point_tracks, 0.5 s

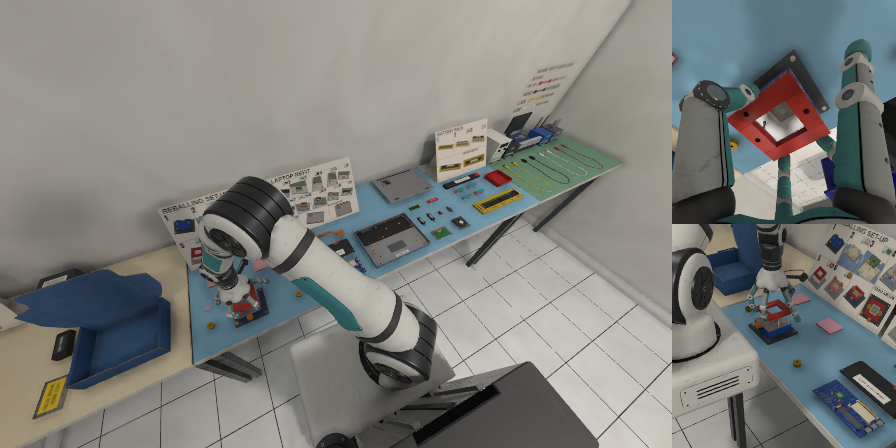R -347 283 843, 0 63 77, 43 70 -57, 92, tips 0 -57 146, 98 -32 141, 30 43 146, -31 43 147, -89 -29 145. Base. Camera 916, 0 -64 -77
0: (231.5, 284.8, 0.750)
1: (240.1, 285.4, 0.875)
2: (245.7, 312.1, 0.811)
3: (0.000, -0.057, 0.146)
4: (0.098, -0.032, 0.141)
5: (0.030, 0.043, 0.146)
6: (-0.031, 0.043, 0.147)
7: (-0.089, -0.029, 0.145)
base: (0.000, 0.000, 0.000)

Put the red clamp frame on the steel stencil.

0: (232.1, 287.0, 0.755)
1: (240.8, 289.0, 0.876)
2: (245.8, 312.3, 0.820)
3: (0.000, -0.038, 0.143)
4: (0.100, -0.033, 0.140)
5: (0.026, 0.027, 0.143)
6: (-0.026, 0.027, 0.144)
